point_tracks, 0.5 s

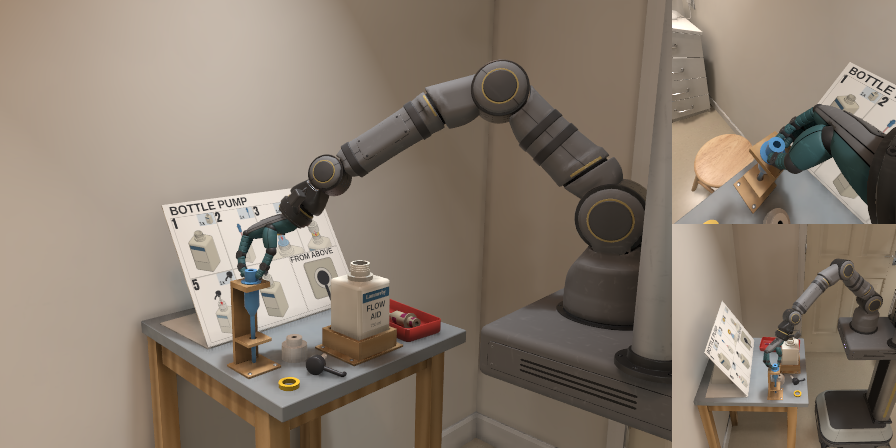R -146 84 1041, -20 96 -18, -88 -9 46, 16, tips 13 25 104, 17 53 106, 4 55 105. Base. Camera 1263, 0 -98 -20
0: (266.4, 205.1, 1.063)
1: (259.9, 272.3, 1.032)
2: (242.9, 269.6, 1.049)
3: (0.013, 0.025, 0.104)
4: (0.017, 0.053, 0.106)
5: (0.004, 0.055, 0.105)
base: (0.000, 0.000, 0.000)

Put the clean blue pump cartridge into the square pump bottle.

0: (265.2, 173.0, 1.051)
1: (254.8, 239.5, 1.024)
2: (245.4, 238.4, 1.033)
3: (0.014, 0.038, 0.100)
4: (0.018, 0.043, 0.103)
5: (0.004, 0.051, 0.103)
